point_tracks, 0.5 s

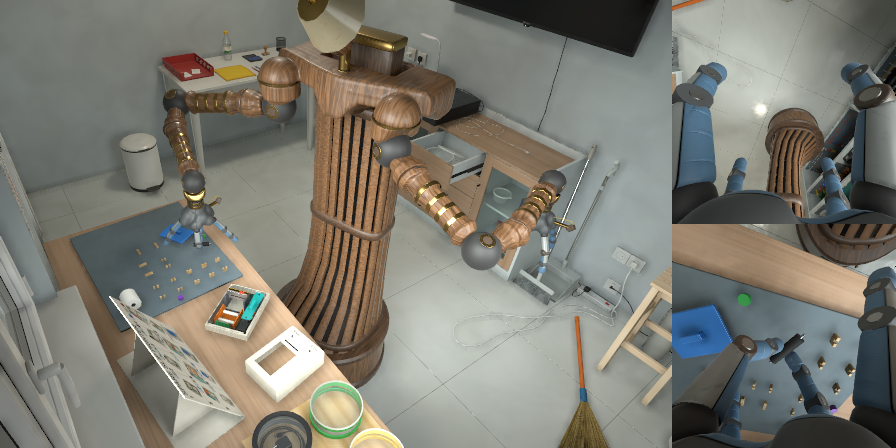R -532 71 1833, -9 78 61, 17 62 -77, 11, tips 0 -14 179, 135 0 167, 0 16 179, -128 0 171. L 683 86 1690, -6 78 62, 23 61 -75, 195, tips 0 110 179, 110 0 179, 0 -110 179, -110 0 179. Base. Camera 1279, 6 -79 -62
0: (196.5, 216.9, 1.759)
1: (199.5, 238.6, 1.845)
2: (199.0, 243.7, 1.821)
3: (0.000, -0.014, 0.179)
4: (0.135, 0.000, 0.167)
5: (0.000, 0.016, 0.179)
6: (-0.128, 0.000, 0.171)
10: (534.9, 220.7, 1.616)
11: (540.9, 267.3, 1.609)
12: (508.7, 228.3, 1.771)
13: (0.000, 0.110, 0.179)
14: (0.110, 0.000, 0.179)
15: (0.000, -0.110, 0.179)
16: (-0.110, 0.000, 0.179)
base: (0.000, 0.000, 0.000)

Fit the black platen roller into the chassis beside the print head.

0: (199.5, 218.6, 1.687)
1: (202.9, 239.0, 1.779)
2: (202.3, 243.0, 1.765)
3: (0.000, -0.010, 0.177)
4: (0.136, 0.000, 0.166)
5: (0.000, 0.009, 0.175)
6: (-0.127, 0.000, 0.171)
10: (534.9, 220.8, 1.616)
11: (540.9, 267.4, 1.609)
12: (508.7, 228.4, 1.771)
